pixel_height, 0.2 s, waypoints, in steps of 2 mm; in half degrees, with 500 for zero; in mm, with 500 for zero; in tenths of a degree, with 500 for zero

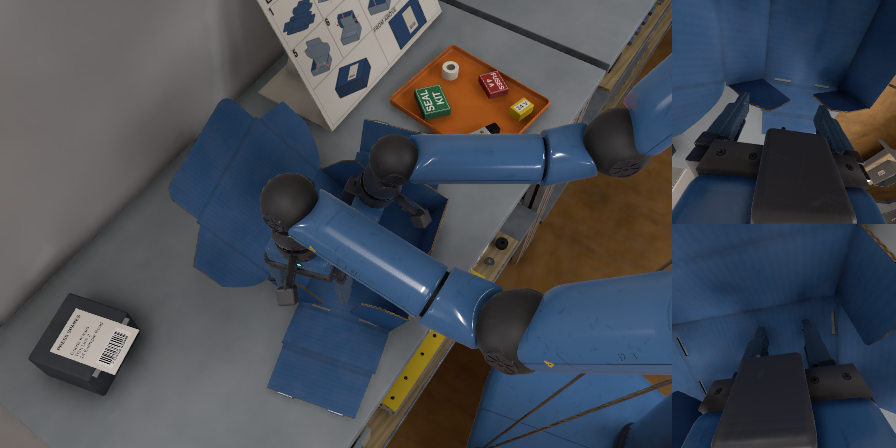R -5 1000 628, -27 96 10, 34 0 94, 50. L -71 919 467, 7 100 -2, 93 -8 -35, 94. Base. Camera 1818, -3 85 53, 100 4 0

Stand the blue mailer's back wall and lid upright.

R354227400500500500501 L327290446499500497500 B500500500
